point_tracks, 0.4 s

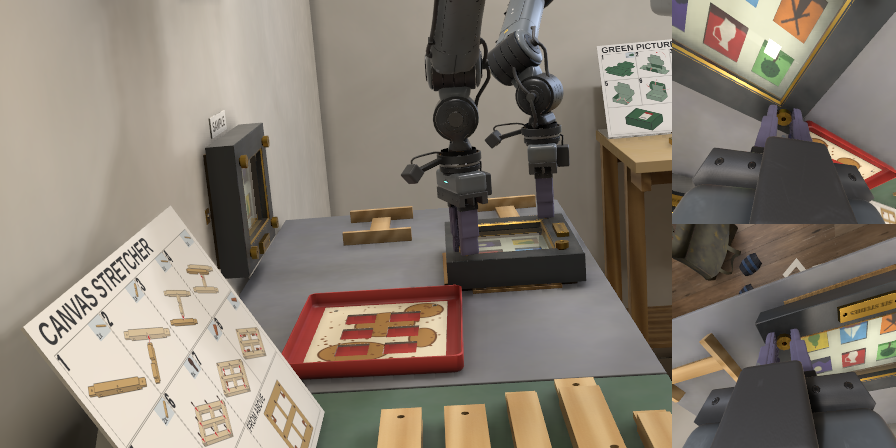R 380 -27 1784, 10 97 22, -22 23 -95, 20. L 209 34 1586, 10 97 22, 26 18 -95, 21. Base. Camera 1349, -10 -97 -22
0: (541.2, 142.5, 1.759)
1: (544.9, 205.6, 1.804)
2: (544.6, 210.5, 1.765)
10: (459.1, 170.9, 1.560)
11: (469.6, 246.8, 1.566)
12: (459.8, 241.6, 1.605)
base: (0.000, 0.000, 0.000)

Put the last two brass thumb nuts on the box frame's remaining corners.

0: (540.8, 143.6, 1.760)
1: (548.8, 208.2, 1.789)
2: (539.7, 210.0, 1.782)
10: (459.3, 172.1, 1.560)
11: (461.5, 246.9, 1.579)
12: (467.8, 243.8, 1.594)
